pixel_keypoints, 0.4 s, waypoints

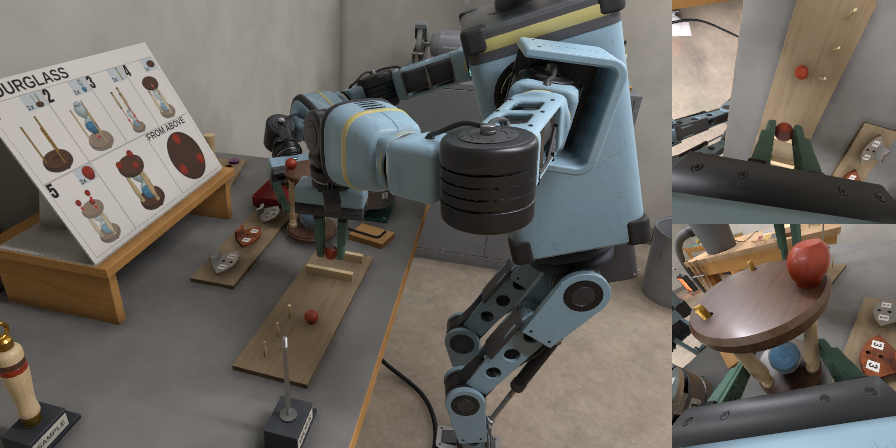R -62 -46 1126, 35 80 -48, -92 19 -35, 88. L -9 44 880, -2 88 47, -97 -12 19, 23. Base. Camera 559, 1 -88 -47

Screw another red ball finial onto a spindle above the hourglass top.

R454406500492461499449472501 L492384549483483533500477559 B500500500
